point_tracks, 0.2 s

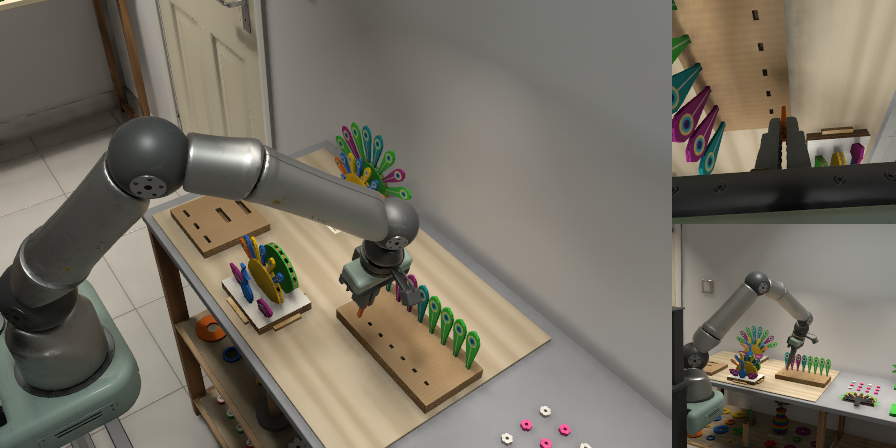R 51 132 1153, -15 59 79, -82 37 -43, 5. Camera 971, 0 -76 -65
0: (378.0, 260.8, 1.058)
1: (369.9, 295.7, 1.158)
2: (358.6, 301.6, 1.148)

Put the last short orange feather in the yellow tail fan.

0: (372.6, 269.1, 1.052)
1: (359.4, 294.7, 1.160)
2: (347.4, 301.0, 1.148)
